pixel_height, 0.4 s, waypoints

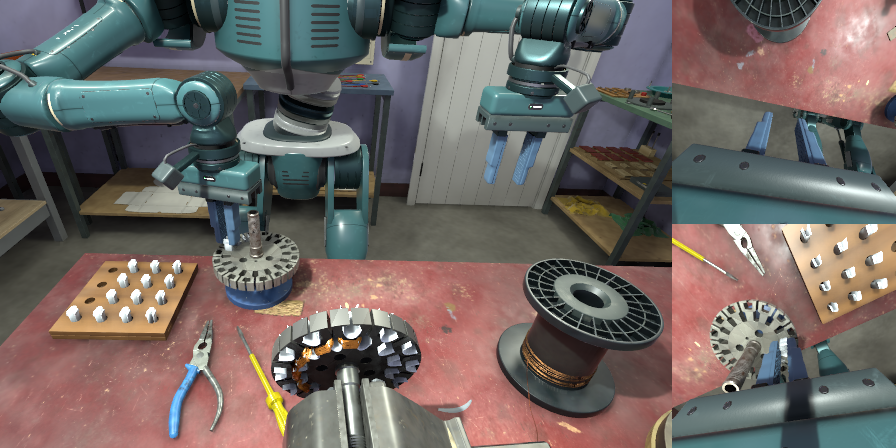R -156 339 493, 2 100 -2, -97 2 25, 11. L 261 226 513, 1 100 1, -100 1 0, 33. Base. Camera 432, 2 53 85, 100 -4 0

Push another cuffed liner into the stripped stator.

R228241080503500501496 L505173207499500499500 B500500500
